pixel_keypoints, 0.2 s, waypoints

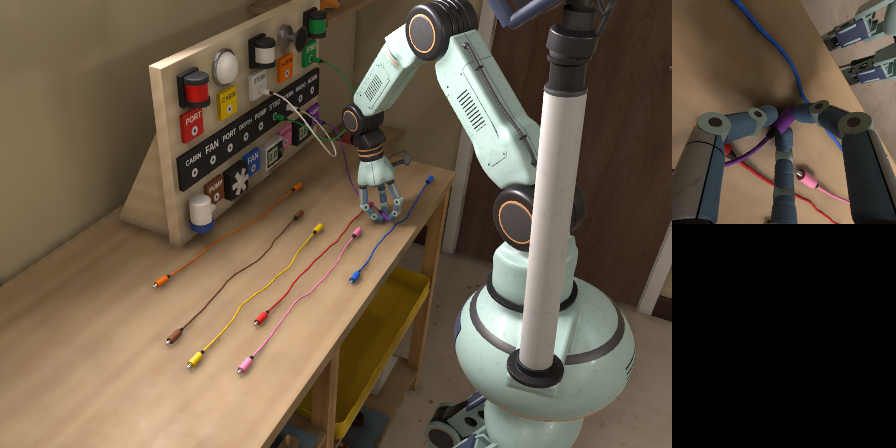R 119 -22 1587, 23 90 37, -12 40 -91, 16, tips 0 -15 145, 16 10 145, -12 7 145. Base. Camera 877, 4 -83 -56

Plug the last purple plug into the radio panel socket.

R538414497548480493548484502t500504499i495497498m504498498 B500500500
